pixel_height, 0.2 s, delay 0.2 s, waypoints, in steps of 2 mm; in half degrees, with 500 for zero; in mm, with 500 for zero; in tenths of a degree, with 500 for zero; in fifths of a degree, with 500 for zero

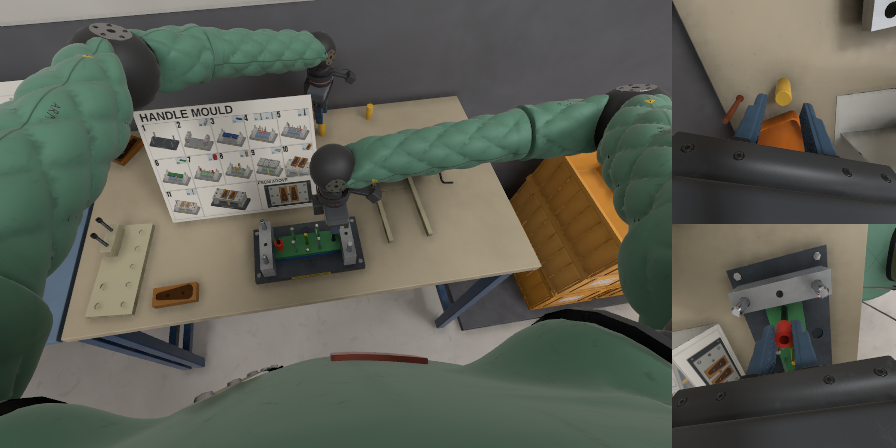R -5 684 389, 0 100 0, 16 0 -99, 19. L -45 719 800, 0 100 0, -24 0 -97, 40. Base. Head -9 60. Camera 1655, 0 87 50, 100 0 0

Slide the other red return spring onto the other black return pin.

R333225482500500500481 L321116463500499500500 B500500500 E504497
